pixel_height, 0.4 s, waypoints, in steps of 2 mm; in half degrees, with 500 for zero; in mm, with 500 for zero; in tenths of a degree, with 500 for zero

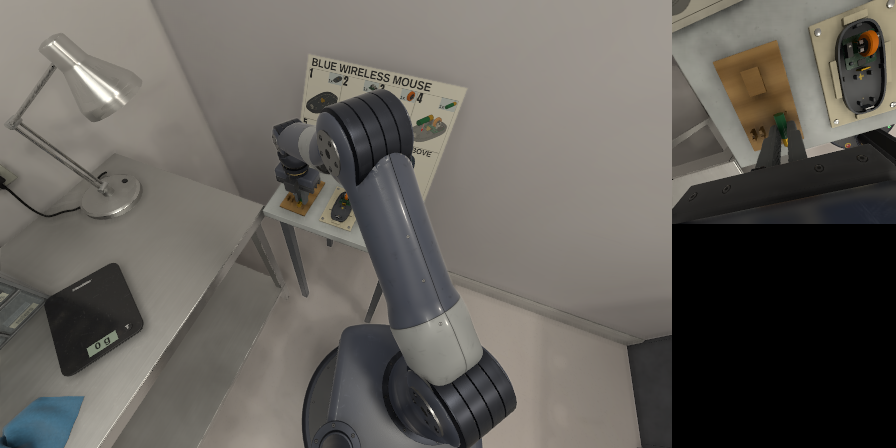R -100 647 507, 1 100 0, 91 -1 -42, 12. Base. Camera 1533, 0 84 54, 100 0 0

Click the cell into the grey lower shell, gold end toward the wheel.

R304193456500464500488 B500500500
